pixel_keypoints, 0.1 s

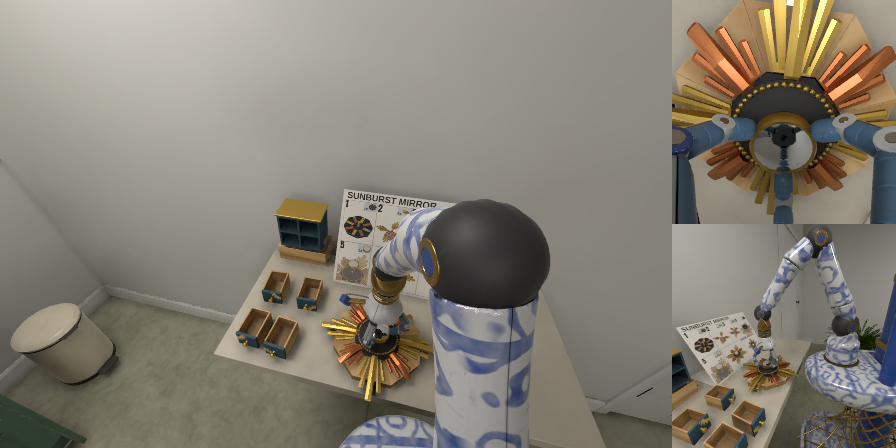R 111 276 714, 0 78 62, 60 -49 63, 52, tips 0 -35 138, 29 17 136, -29 16 135. Base. Camera 716, 0 -78 -63

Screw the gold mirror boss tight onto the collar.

R547616499531663520551652480t500510496i491494496m508494497 B500500500
